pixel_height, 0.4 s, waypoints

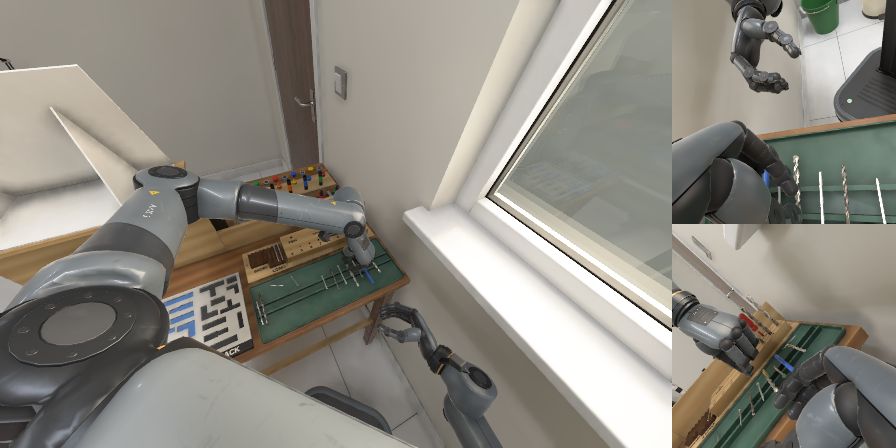R 126 607 209, -95 17 26, 29 16 94, 30, tips 17 23 123, 26 70 125, 6 70 124, -15 70 121. L 42 591 368, -31 93 20, -77 -36 52, 0, tips 17 -35 123, 24 -58 124, 6 -43 73, -13 -40 65. Base. Head 20 48. Camera 664, 0 74 67, 100 0 0

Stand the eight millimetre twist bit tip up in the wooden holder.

R383318058500500500501t500500500i500500500m500500500r500501500 L350265073495555507503t500502501i500497500m500500501r500500501 B500500500
